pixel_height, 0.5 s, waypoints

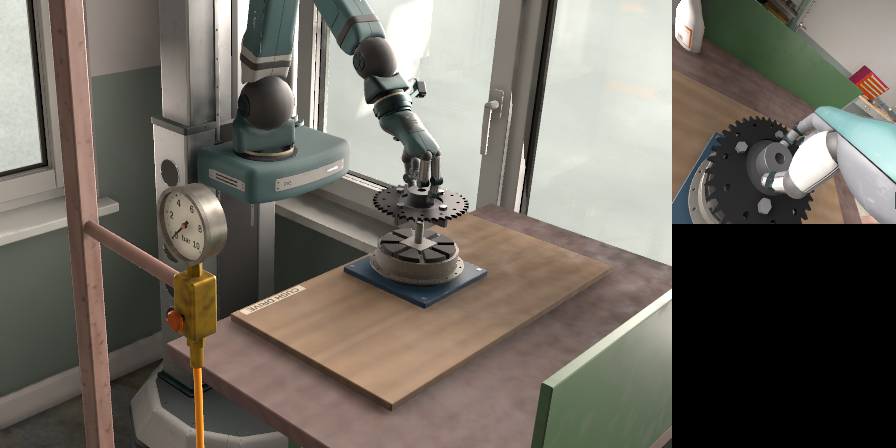R 166 536 1378, 8 100 1, 48 -3 -88, 24, tips 17 20 124, 18 72 126, 7 46 63. Base. Camera 705, 2 40 92, 100 -4 0

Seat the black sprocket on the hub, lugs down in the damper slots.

R420188174500500500485t505536488i502465485m500500500 B500500500
